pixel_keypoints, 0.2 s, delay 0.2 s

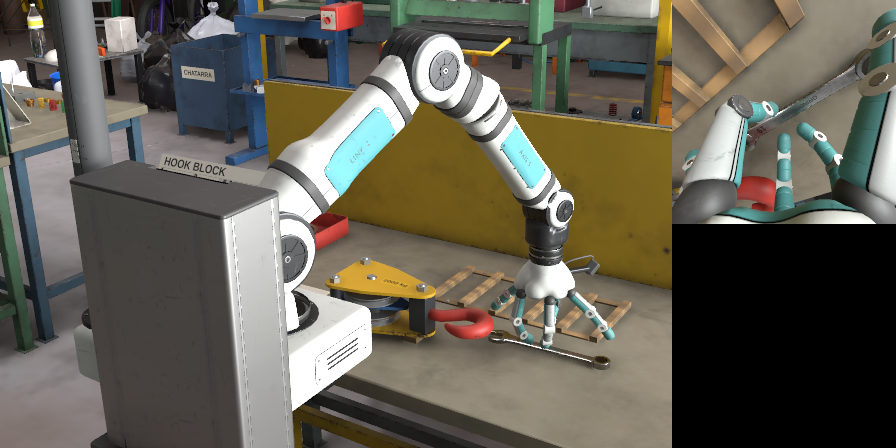R 378 203 1684, 4 94 35, -59 30 -75, 34, tips 0 -25 147, 112 -36 129, 15 21 147, -15 20 147, -113 -37 129. Base. Camera 833, -4 -93 -35

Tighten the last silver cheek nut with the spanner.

R705585503709664504696683502t500500500i500500500m500500500r499500500l500500500 B500500500
